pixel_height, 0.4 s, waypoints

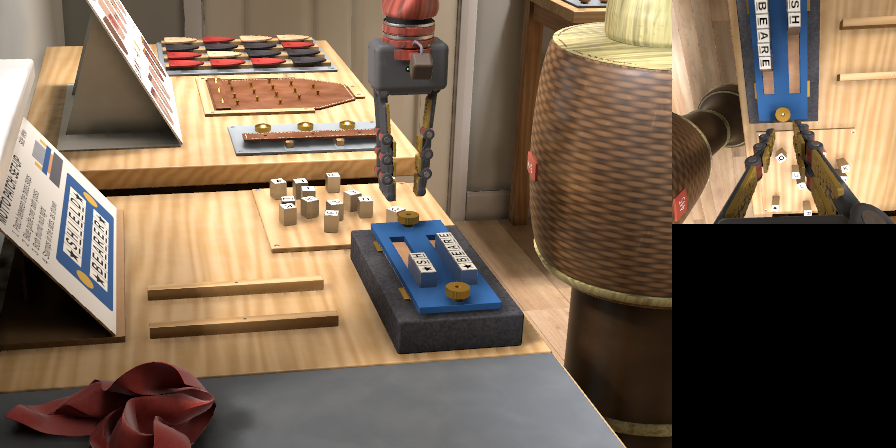R 93 460 1352, 1 100 -1, -98 0 -18, 29. Camera 555, 1 36 93, 100 -1 0

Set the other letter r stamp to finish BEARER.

R357146095501500500500
